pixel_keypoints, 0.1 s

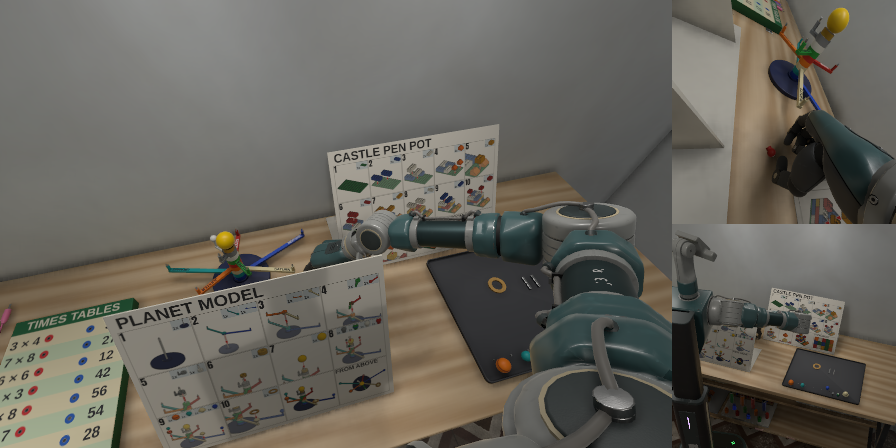R -21 140 783, 0 69 73, -96 -20 18, 9, tips 17 30 106, 18 64 108, 6 43 74, -10 40 66, -22 39 60. Base. Head -24 50. Camera 706, 0 -64 -77

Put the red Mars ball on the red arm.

R489538500497586499483581501t500500500i500499500m500500500r500500500l500500500 B500500500
